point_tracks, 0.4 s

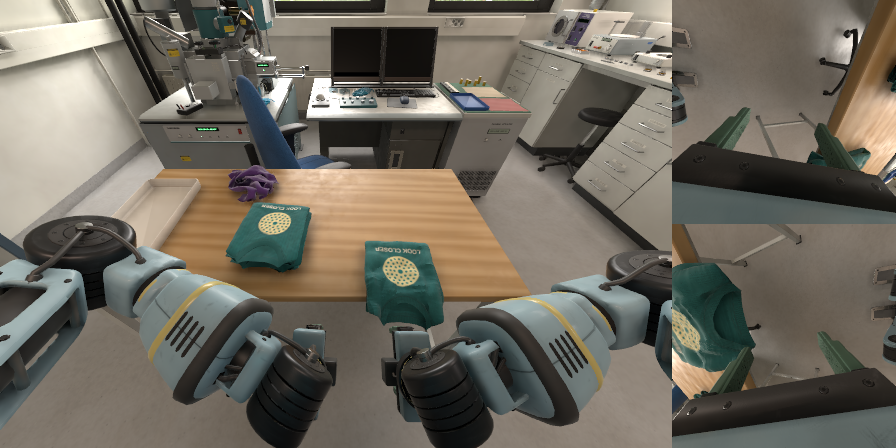R 117 258 452, 0 35 94, 0 94 -35, 90. L -40 255 454, 4 35 94, 7 -94 34, 90. Base. Head 0 45. Camera 516, 0 -71 -70
0: (416.9, 374.1, 0.340)
1: (394.3, 327.2, 0.472)
2: (399.4, 393.1, 0.433)
10: (303.6, 371.8, 0.342)
11: (316.8, 325.4, 0.473)
12: (311.1, 390.9, 0.435)
base: (0.000, 0.000, 0.000)
head: (0.001, 0.781)

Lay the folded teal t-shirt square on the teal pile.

0: (428.1, 389.8, 0.357)
1: (404.4, 325.7, 0.482)
2: (405.7, 383.6, 0.470)
10: (315.1, 386.7, 0.360)
11: (327.8, 323.8, 0.484)
12: (322.7, 380.9, 0.474)
